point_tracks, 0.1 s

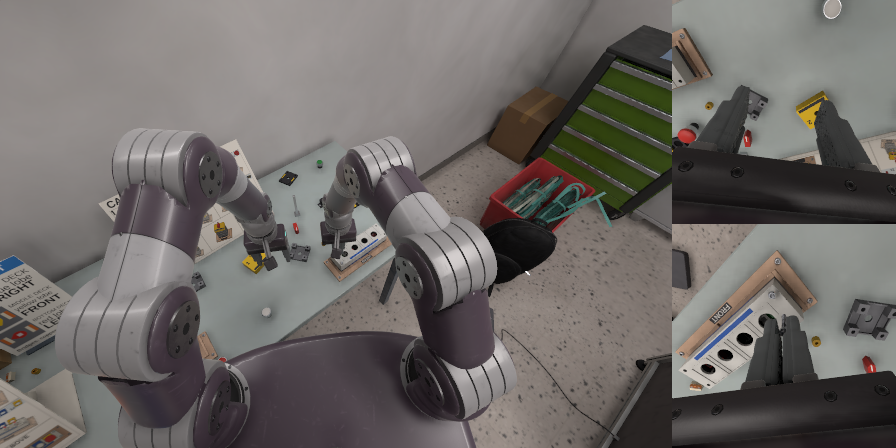R 6 75 888, 0 56 83, -99 10 -7, 7. L -168 90 785, 1 55 83, -99 13 -7, 64. Base. Camera 891, 0 -57 -82
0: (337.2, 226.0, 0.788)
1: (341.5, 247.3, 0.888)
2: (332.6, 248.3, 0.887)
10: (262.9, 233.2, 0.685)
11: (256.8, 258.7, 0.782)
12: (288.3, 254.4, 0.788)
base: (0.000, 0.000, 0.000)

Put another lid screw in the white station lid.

0: (335.1, 227.1, 0.791)
1: (338.1, 248.4, 0.891)
2: (331.6, 249.1, 0.889)
10: (237.0, 234.1, 0.663)
11: (233.5, 260.8, 0.759)
12: (266.2, 256.3, 0.766)
